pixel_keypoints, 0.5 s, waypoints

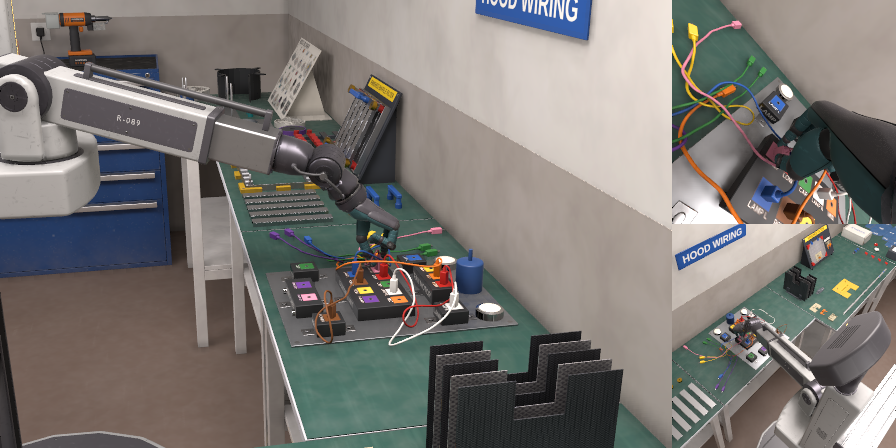R 84 71 1715, 0 97 24, 96 -7 28, 0, tips 10 37 122, 17 58 121, 7 33 72, -8 29 65, -18 30 58. Base. Camera 678, 0 -95 -33

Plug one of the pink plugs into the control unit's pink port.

R541461499532547497549545500t506485500i498511501m499504514r500502510l500501509 B500500500
